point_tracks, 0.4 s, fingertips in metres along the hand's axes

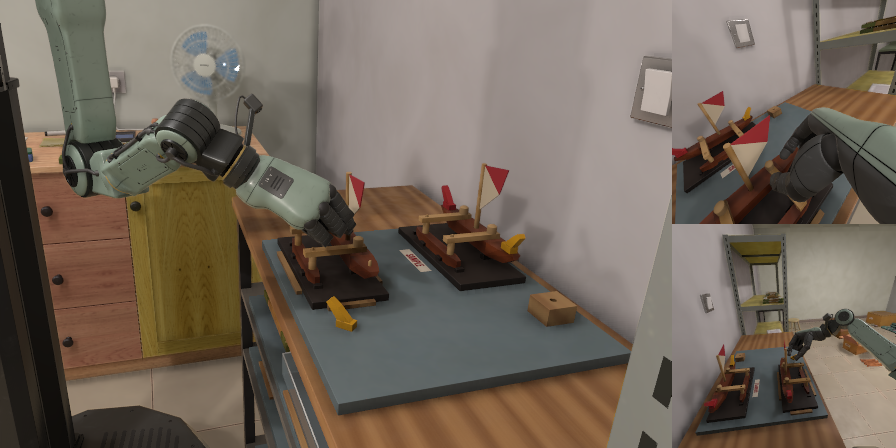R -3 -1 901, 43 47 77, 75 28 -60, 13, tips 19 33 148, 20 79 150, 8 52 89, -14 48 79. Camera 1293, 3 -93 -36
0: (295.9, 182.0, 0.809)
1: (325.1, 219.2, 0.911)
2: (341.0, 225.2, 0.891)
3 thumb: (0.019, 0.033, 0.148)
4 index: (0.020, 0.079, 0.150)
5 middle: (0.008, 0.052, 0.089)
6 ring: (-0.014, 0.048, 0.079)

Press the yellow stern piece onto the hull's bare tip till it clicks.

0: (267.9, 180.7, 0.810)
1: (312.2, 222.3, 0.898)
2: (323.4, 230.1, 0.871)
3 thumb: (0.020, 0.033, 0.148)
4 index: (0.021, 0.080, 0.150)
